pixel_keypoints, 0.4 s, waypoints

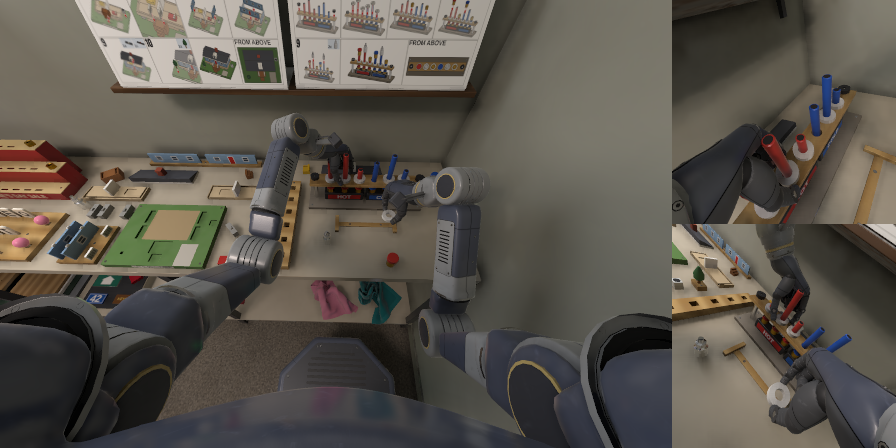R 147 -30 619, -10 59 80, -35 -77 53, 19, tips 15 22 125, 15 68 125, 7 45 63, -10 43 56, -22 42 51. L 30 -151 703, 30 68 67, -55 69 -46, 28, tips 15 -17 125, 15 -77 126, 6 -43 74, -10 -39 65, -22 -39 59. Base. Camera 609, 0 -56 -83

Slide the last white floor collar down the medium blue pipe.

R559350486547417495543409481t501512498i502488497m500500500r500499500l500500500 L498320336506394360513383357t500500500i500500500m500500500r500499501l500500500 B500500500
